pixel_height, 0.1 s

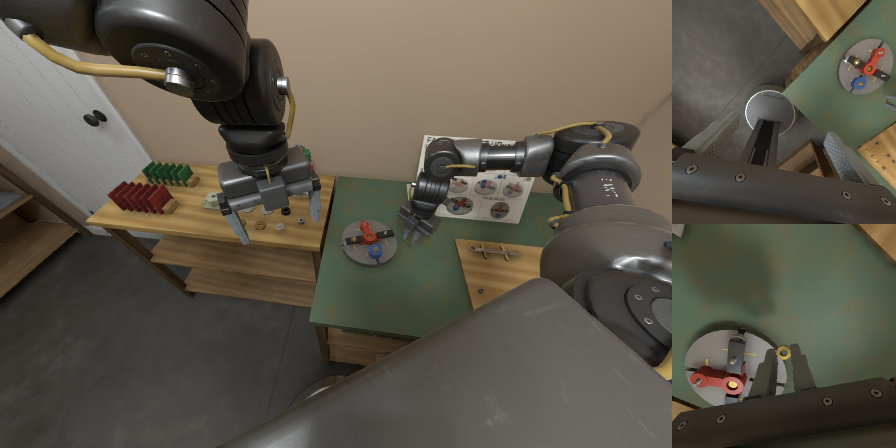R 240 577 440, 0 100 -1, 63 -1 -77, 18. L -93 284 246, 0 100 0, 92 0 40, 110. Base. Camera 674, 0 76 65, 100 0 0

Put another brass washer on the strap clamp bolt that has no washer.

R394230097501500500482 L280223389 B500500500
